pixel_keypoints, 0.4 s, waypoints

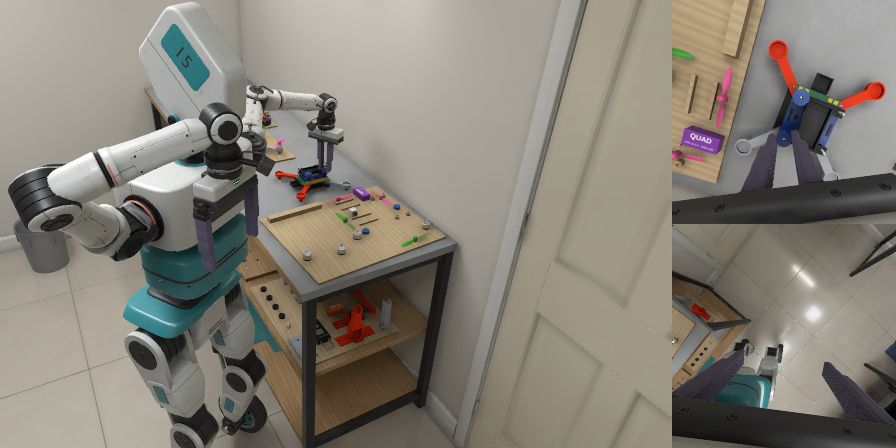R -207 44 1057, -3 84 54, -46 47 -75, 128. L -43 -220 2063, -4 84 54, -86 -31 42, 24. Base. Camera 1020, 3 -84 -54

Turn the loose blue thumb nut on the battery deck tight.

R391454500 L489372500481411502495417498 B500500500
